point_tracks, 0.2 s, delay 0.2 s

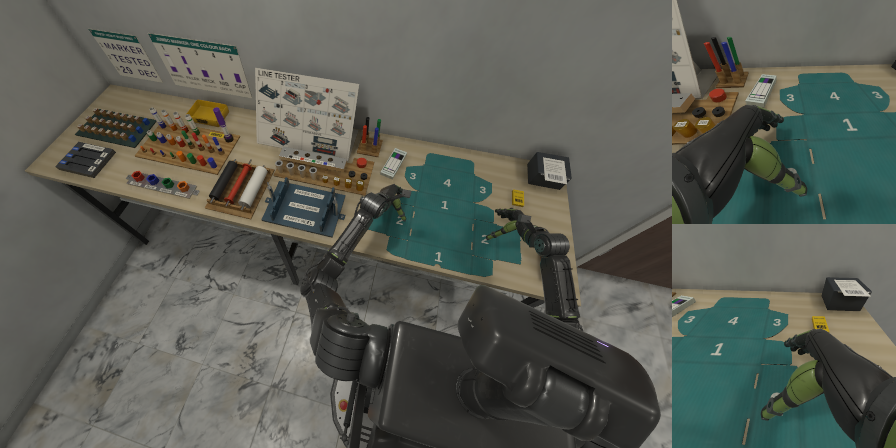R 556 0 1051, -48 15 87, 51 -76 41, 96, tips 15 -12 123, 21 106 124, 4 106 125, -13 107 122, -28 104 102. L 242 -72 1098, 59 41 70, -1 87 -50, 96, tips 15 12 123, 21 -106 124, 4 -106 125, -13 -107 122, -28 -104 102. Base. Camera 1783, -2 -49 -87
0: (529.0, 217.4, 0.947)
1: (488.6, 235.9, 1.027)
2: (498.2, 210.9, 1.075)
3: (0.015, -0.012, 0.123)
4: (0.021, 0.106, 0.124)
5: (0.004, 0.106, 0.125)
6: (-0.013, 0.107, 0.122)
7: (-0.028, 0.104, 0.102)
10: (385.5, 187.4, 1.015)
11: (402.6, 217.0, 1.069)
12: (399.4, 190.6, 1.127)
13: (0.015, 0.012, 0.123)
14: (0.021, -0.106, 0.124)
15: (0.004, -0.106, 0.125)
16: (-0.013, -0.107, 0.122)
17: (-0.028, -0.104, 0.102)
base: (0.000, 0.000, 0.000)

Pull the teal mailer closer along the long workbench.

0: (522.4, 222.8, 0.975)
1: (483.5, 240.4, 1.055)
2: (493.2, 215.8, 1.103)
10: (384.8, 193.4, 1.041)
11: (401.6, 222.0, 1.096)
12: (398.5, 195.9, 1.154)
